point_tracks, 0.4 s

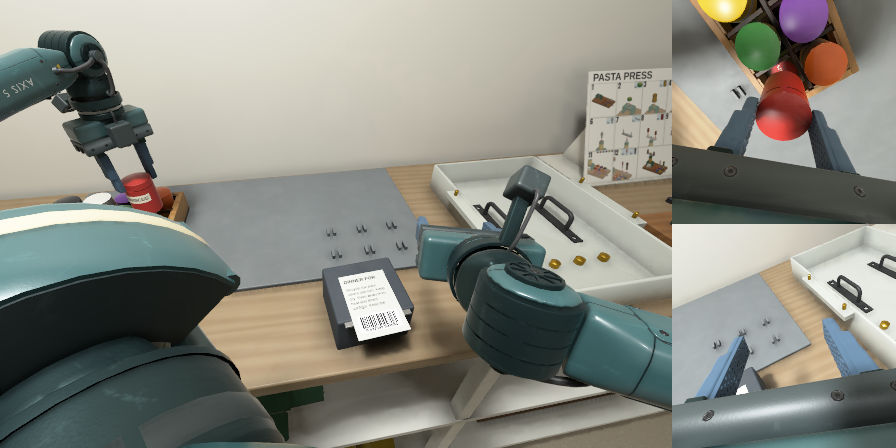R 159 6 408, 16 -28 95, 99 9 -14, 75. L -383 -87 579, 1 78 63, 55 -53 65, 51. Base. Head 45 39. Camera 455, 0 -78 -63
0: (479.9, 264.4, 0.295)
1: (417.6, 224.3, 0.415)
2: (491.0, 231.1, 0.402)
10: (103.0, 114.3, 0.503)
11: (151.4, 169.6, 0.602)
12: (115.0, 185.9, 0.556)
base: (0.000, 0.000, 0.000)
head: (0.779, 0.679)

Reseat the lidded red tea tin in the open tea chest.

0: (479.8, 264.3, 0.295)
1: (417.5, 224.3, 0.415)
2: (490.9, 231.0, 0.402)
10: (115.8, 138.0, 0.532)
11: (157.4, 188.7, 0.626)
12: (128.6, 202.8, 0.587)
